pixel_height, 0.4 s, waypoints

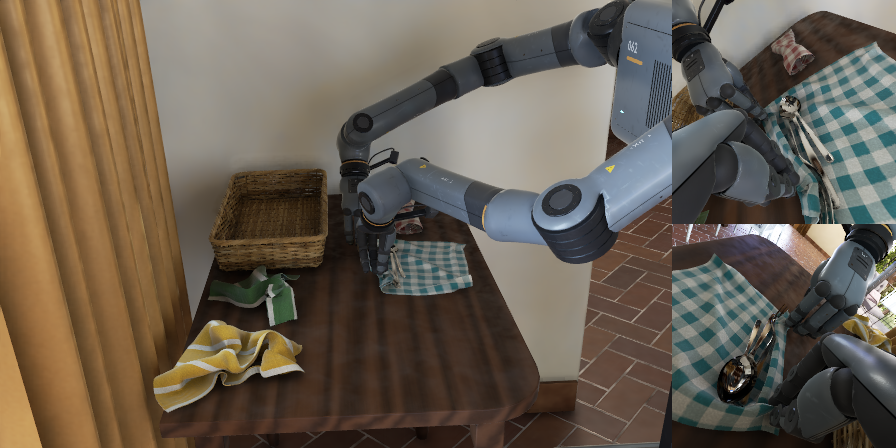R 36 616 1327, -1 100 -1, -2 -1 -100, 0, tips 16 38 124, 24 50 125, 6 50 125, -13 48 121. L 64 611 1189, -1 100 0, 13 0 -99, 0, tips 15 -44 124, 24 -50 125, 6 -50 126, -13 -48 121. Base. Camera 648, -2 40 92, 100 4 0

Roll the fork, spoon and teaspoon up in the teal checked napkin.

R366233043t503521492i499486494m500494497r500500500 L378261047t502502500i500499500m500499499r500496500 B500500500
